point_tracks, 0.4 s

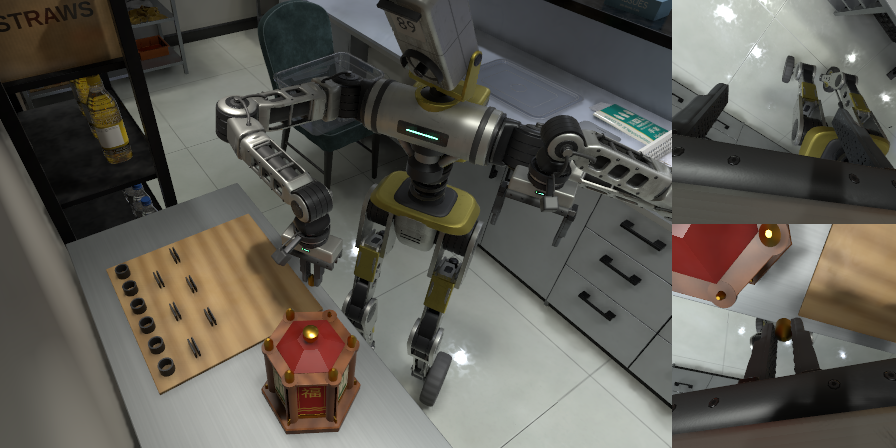R -49 111 1016, -3 72 69, -89 -33 31, 17. L 372 8 958, -3 73 69, -88 -35 33, 110. Base. Camera 1010, 3 -72 -69
0: (311.0, 235.9, 0.933)
1: (319.1, 279.6, 1.011)
2: (303.7, 273.3, 1.022)
10: (544.3, 179.1, 0.876)
11: (492.1, 215.8, 0.980)
12: (558.7, 239.1, 0.937)
base: (0.000, 0.000, 0.000)

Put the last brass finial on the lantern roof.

0: (329.3, 258.6, 0.890)
1: (332.6, 301.1, 0.970)
2: (323.7, 297.3, 0.976)
10: (544.4, 179.4, 0.876)
11: (492.1, 216.0, 0.981)
12: (558.6, 239.3, 0.937)
